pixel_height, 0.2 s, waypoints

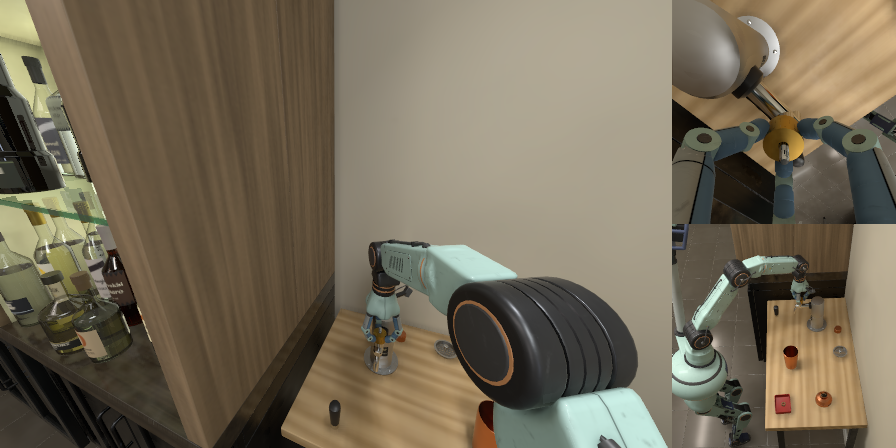R 124 514 492, 0 100 -1, -5 -1 -100, 29, tips 0 -23 146, 20 11 146, -19 11 146. Camera 727, 0 34 94, 100 0 0

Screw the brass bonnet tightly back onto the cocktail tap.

R379335206500506500485t500515494i480489489m519489489
